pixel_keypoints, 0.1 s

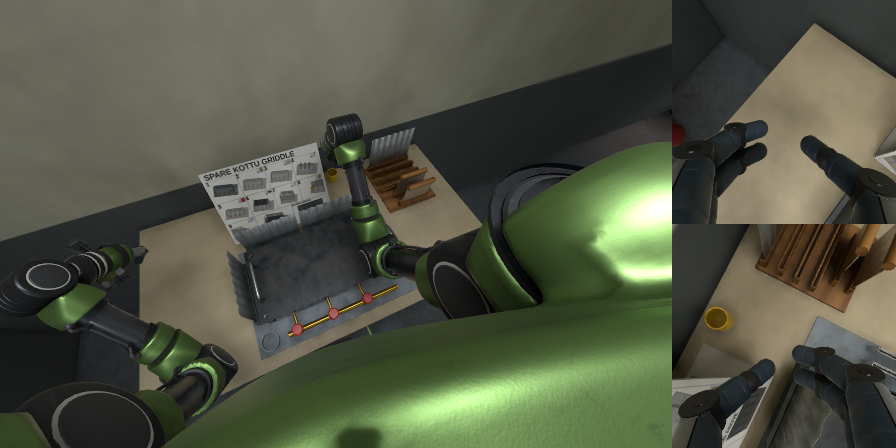R 30 -205 804, 29 29 91, 79 46 -40, 16, tips 0 -17 145, 12 16 146, -12 16 146. L -556 118 604, -41 28 87, 53 -70 47, 30, tips 0 24 145, 12 -23 147, -12 -22 147. Base. Camera 845, 0 -48 -88

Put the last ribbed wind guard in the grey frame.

R511364549518393537523397541t500500500i500500500m500500500 L273555500303553500285575500t500500500i500500500m500500500 B500500500
